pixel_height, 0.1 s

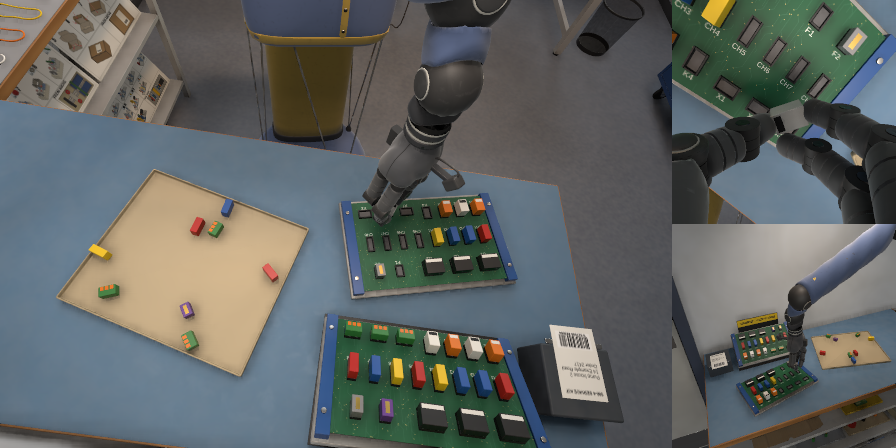R 149 545 309, -4 100 -7, -76 -7 -65, 9, tips 0 -18 176, 15 24 180, -15 5 173. Camera 657, 8 90 43, 100 -9 0

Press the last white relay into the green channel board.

R412197102499467500491t500512495i500476491m500500500
